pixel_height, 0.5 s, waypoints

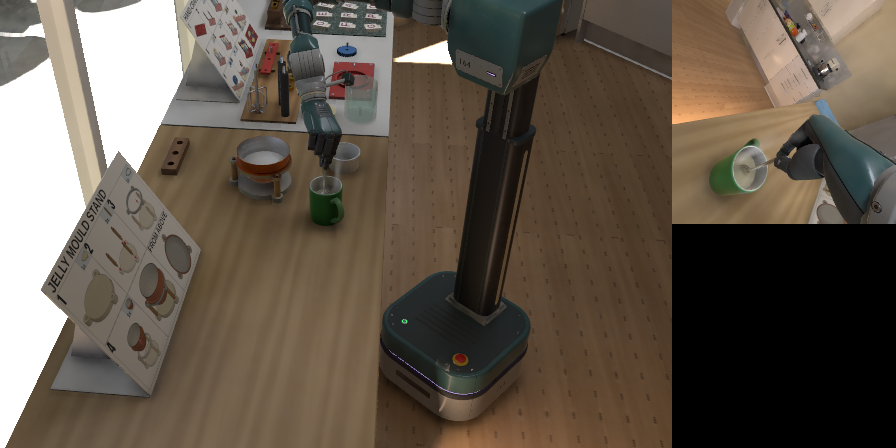R -12 1004 1466, -11 97 -24, 46 -16 -87, 0, tips 16 42 125, 16 53 126, 6 45 62, -10 43 56, -22 42 51. Base. Camera 1168, 1 63 78, 100 -2 0

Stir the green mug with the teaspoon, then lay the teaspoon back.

R318132241500510499501t504521491i505476489m500500500r500500500l500500500 B500500500
